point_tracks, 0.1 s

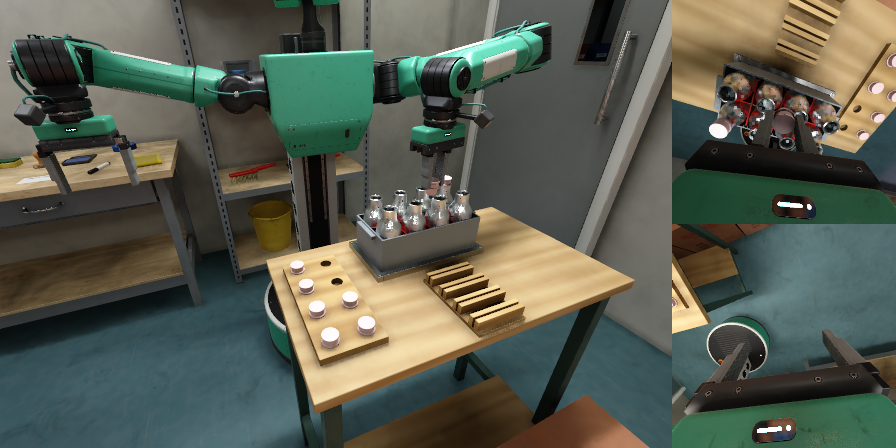R -461 -80 621, 4 88 48, -96 17 -23, 110. L 215 -94 703, 4 88 47, -86 27 -44, 30. Base. Camera 466, -4 -88 -48
0: (72.5, 118.5, 0.564)
1: (135.9, 177.4, 0.636)
2: (60.7, 186.7, 0.606)
10: (438.4, 124.6, 0.647)
11: (423.7, 182.7, 0.693)
12: (440.1, 178.0, 0.714)
base: (0.000, 0.000, 0.000)

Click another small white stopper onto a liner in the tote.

0: (72.6, 118.5, 0.564)
1: (135.9, 177.5, 0.637)
2: (60.6, 186.7, 0.606)
10: (457.8, 121.4, 0.666)
11: (443.9, 177.7, 0.714)
12: (456.2, 174.0, 0.731)
